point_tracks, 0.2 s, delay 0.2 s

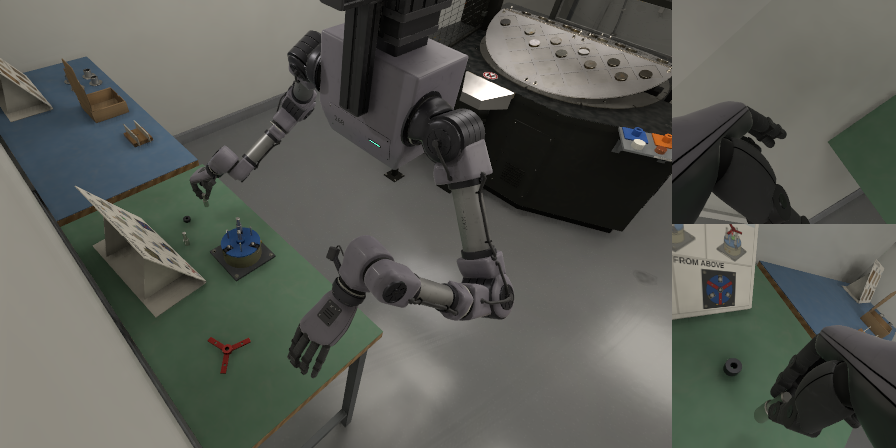R -500 -107 1575, -7 68 73, -95 -27 16, 5, tips 15 36 125, 21 56 126, 5 57 125, -12 42 57, -27 39 52. L -39 239 852, -5 69 72, 74 -46 49, 96, tips 15 12 123, 26 -105 124, 5 -106 125, -16 -106 122, -40 -102 103. Base. Camera 1193, 5 -69 -72
0: (197.5, 170.2, 1.488)
1: (205.9, 195.7, 1.573)
2: (199.8, 194.0, 1.577)
3: (0.015, 0.036, 0.125)
4: (0.021, 0.056, 0.126)
5: (0.005, 0.057, 0.125)
6: (-0.012, 0.042, 0.057)
7: (-0.027, 0.039, 0.052)
10: (317.4, 308.2, 0.765)
11: (336.8, 323.3, 0.881)
12: (293.9, 357.5, 0.823)
13: (0.015, 0.012, 0.123)
14: (0.026, -0.105, 0.124)
15: (0.005, -0.106, 0.125)
16: (-0.016, -0.106, 0.122)
17: (-0.040, -0.102, 0.103)
base: (0.000, 0.000, 0.000)

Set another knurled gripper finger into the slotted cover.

0: (197.5, 170.1, 1.488)
1: (205.3, 195.4, 1.574)
2: (200.5, 194.1, 1.577)
3: (0.017, 0.051, 0.120)
4: (0.020, 0.046, 0.122)
5: (0.005, 0.051, 0.123)
6: (-0.012, 0.043, 0.056)
7: (-0.027, 0.039, 0.051)
10: (317.4, 307.9, 0.765)
11: (336.8, 323.0, 0.881)
12: (293.9, 357.2, 0.824)
base: (0.011, 0.008, 0.000)
